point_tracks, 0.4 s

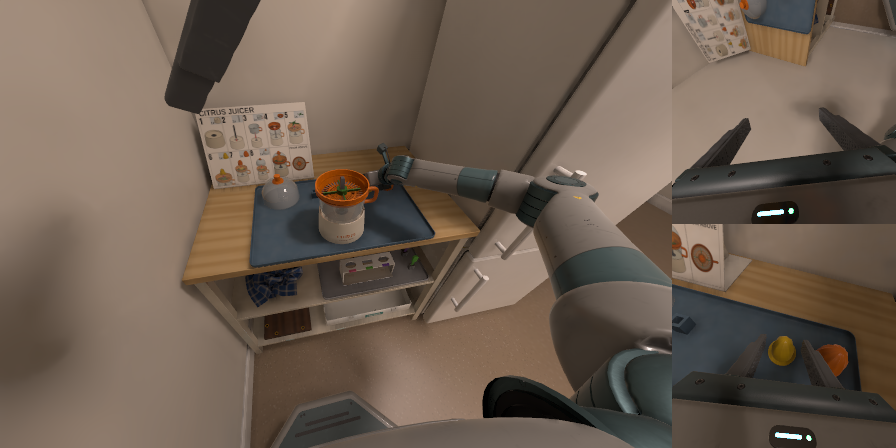R 123 -170 900, -26 -6 96, 94 -24 24, 66. L -137 -168 190, -69 31 65, 26 95 -17, 128. Base. Head -12 45. Camera 568, 0 -70 -71
0: (379.1, 176.3, 0.784)
1: (355.8, 182.7, 0.889)
2: (375.2, 178.5, 0.910)
10: (227.3, -188.9, 0.112)
11: (186.4, 99.1, 0.177)
12: (163.4, -40.4, 0.203)
base: (0.000, 0.000, 0.000)
head: (-0.211, 0.792)

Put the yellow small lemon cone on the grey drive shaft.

0: (378.1, 179.3, 0.796)
1: (355.3, 185.2, 0.901)
2: (374.4, 180.9, 0.922)
10: (226.6, -190.2, 0.111)
11: (185.9, 99.0, 0.177)
12: (162.8, -40.9, 0.203)
